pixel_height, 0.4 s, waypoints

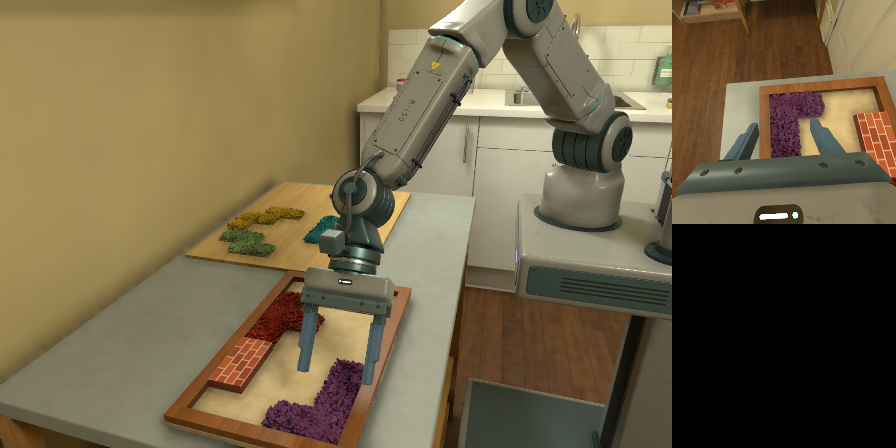R -9 405 490, -19 80 -58, -95 0 31, 73. Base. Camera 469, -1 39 92, 100 2 0

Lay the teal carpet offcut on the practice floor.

R334314085499501500500 B500500500
